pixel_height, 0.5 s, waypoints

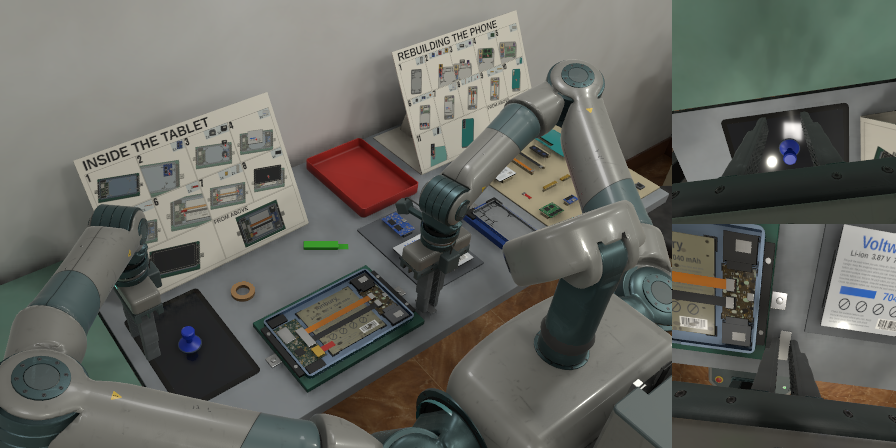R 209 1000 902, 0 100 0, 81 0 59, 15. L -303 953 756, 0 100 -1, -59 1 81, 50. Camera 1022, 2 66 75, 100 -3 0

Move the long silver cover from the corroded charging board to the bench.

R427301022500500500486 L144340069500500500500
